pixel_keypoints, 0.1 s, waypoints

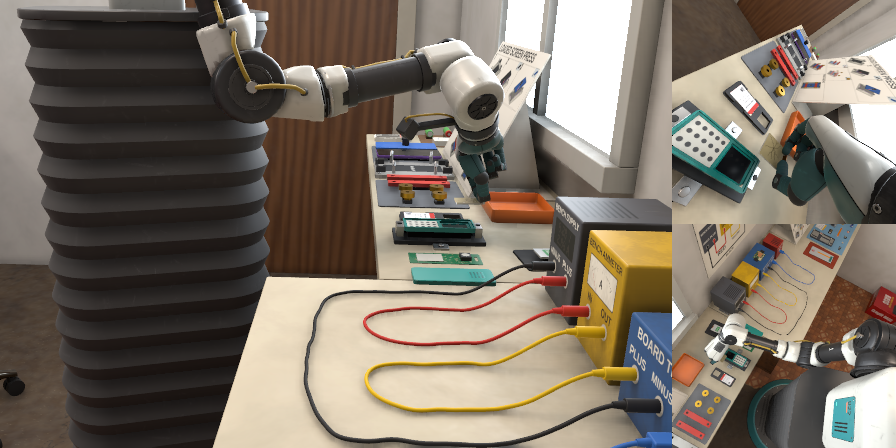R 239 -37 1129, 31 91 29, 2 -31 95, 3, tips 18 32 106, 18 57 108, 7 43 67, -10 41 60, -22 41 54. Base. Camera 1144, 2 -95 -31

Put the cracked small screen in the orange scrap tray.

R640354537659456538657452533t500501499i500497499m500500500r500500499l500500500 B500501501
